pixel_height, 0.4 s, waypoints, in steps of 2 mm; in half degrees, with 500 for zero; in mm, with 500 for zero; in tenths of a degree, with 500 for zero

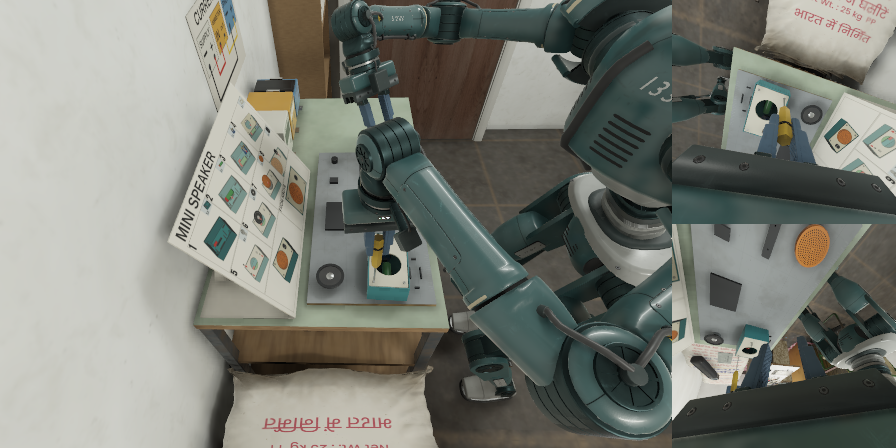R 83 469 626, 30 87 -40, 79 1 61, 37. L 54 488 336, 0 100 1, -100 0 -6, 16. Base. Camera 1489, -2 78 62, 100 3 0

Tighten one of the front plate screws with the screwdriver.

L376247499500502501484 B500500500
